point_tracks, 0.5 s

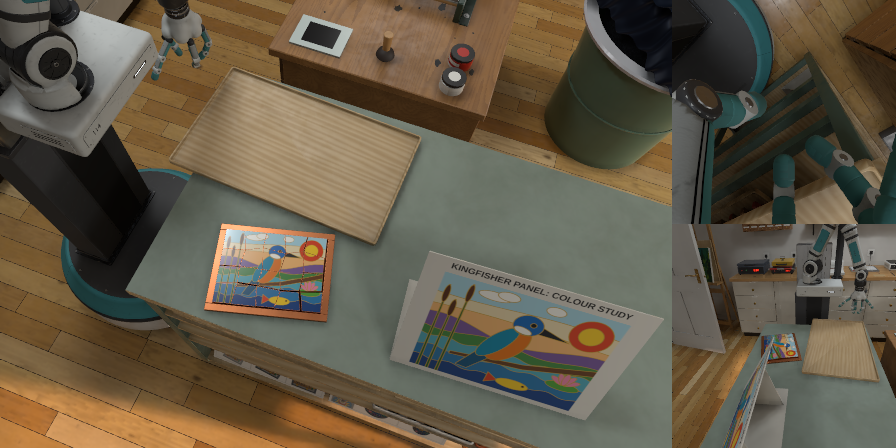R -394 -455 1382, -5 44 90, 92 37 -13, 42, tips 0 -34 147, 112 -36 129, 15 21 147, -16 21 147, -112 -36 129. Base. Camera 1113, 4 -43 -90
0: (179.4, 19.7, 1.274)
1: (179.4, 51.1, 1.386)
2: (199.5, 58.7, 1.378)
3: (0.000, -0.034, 0.147)
4: (0.112, -0.036, 0.129)
5: (0.015, 0.021, 0.147)
6: (-0.016, 0.021, 0.147)
7: (-0.112, -0.036, 0.129)
base: (0.000, 0.000, 0.000)

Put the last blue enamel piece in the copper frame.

0: (178.3, 20.6, 1.269)
1: (178.5, 51.9, 1.382)
2: (198.6, 59.4, 1.373)
3: (0.000, -0.034, 0.146)
4: (0.112, -0.036, 0.130)
base: (0.004, -0.104, -0.002)
